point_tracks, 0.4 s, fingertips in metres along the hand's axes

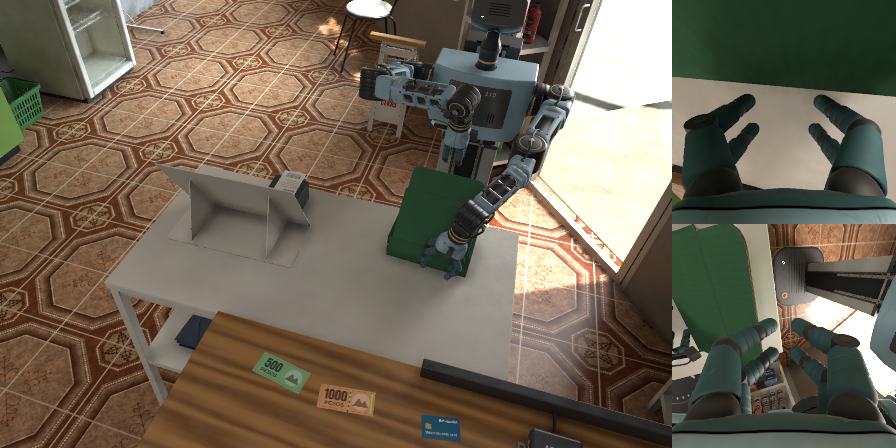R 345 -197 1517, 8 53 85, 37 -81 46, 13, tips 19 -14 131, 19 15 131, -19 14 132, -19 -14 131. L 293 121 1504, -26 63 73, 89 45 -7, 60, tips 18 38 131, 19 -37 131, -19 -37 131, -19 38 131. Base. Camera 2022, 2 -73 -68
0: (458.0, 127.6, 1.416)
1: (451.8, 159.8, 1.510)
2: (454.7, 151.5, 1.525)
3 thumb: (0.019, -0.014, 0.131)
4 index: (0.019, 0.015, 0.131)
5 middle: (-0.019, 0.014, 0.132)
6 ring: (-0.019, -0.014, 0.131)
10: (453.9, 239.5, 1.416)
11: (448.7, 271.0, 1.501)
12: (423.7, 258.4, 1.507)
13 thumb: (0.018, 0.038, 0.131)
14 index: (0.019, -0.037, 0.131)
15 middle: (-0.019, -0.037, 0.131)
16 ring: (-0.019, 0.038, 0.131)
base: (0.000, 0.000, 0.000)

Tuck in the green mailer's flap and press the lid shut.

0: (457.6, 130.8, 1.438)
1: (451.2, 162.7, 1.531)
2: (453.9, 154.7, 1.546)
10: (454.3, 237.6, 1.421)
11: (449.0, 269.2, 1.506)
12: (424.2, 256.6, 1.511)
13 thumb: (0.018, 0.039, 0.131)
14 index: (0.019, -0.038, 0.131)
